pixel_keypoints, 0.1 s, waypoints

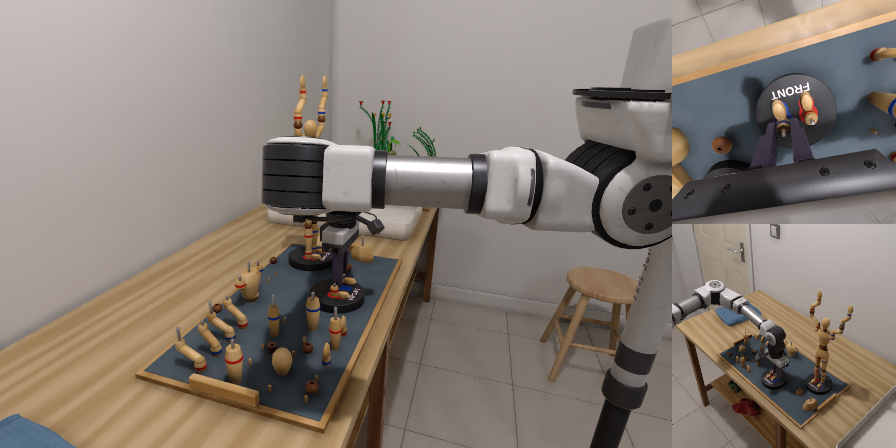R 10 112 927, -2 94 34, -35 32 -88, 18. Base. Camera 486, 1 -94 -34

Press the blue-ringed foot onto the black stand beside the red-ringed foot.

R505503506504574496501580513 B500500500
